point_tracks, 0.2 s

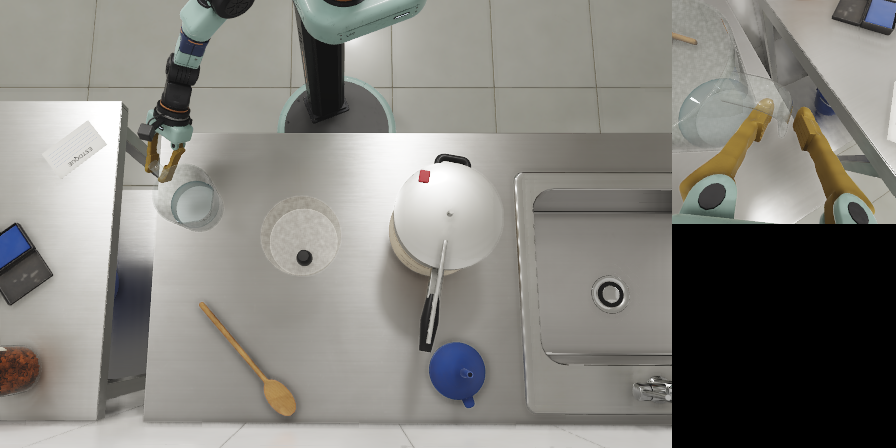R -365 -111 1184, -35 80 49, -78 -54 32, 25. Camera 1220, -1 -19 -98
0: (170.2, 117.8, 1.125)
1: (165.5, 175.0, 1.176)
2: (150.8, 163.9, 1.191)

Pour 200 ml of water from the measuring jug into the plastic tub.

0: (170.3, 117.8, 1.125)
1: (161.4, 171.8, 1.180)
2: (154.9, 166.9, 1.187)
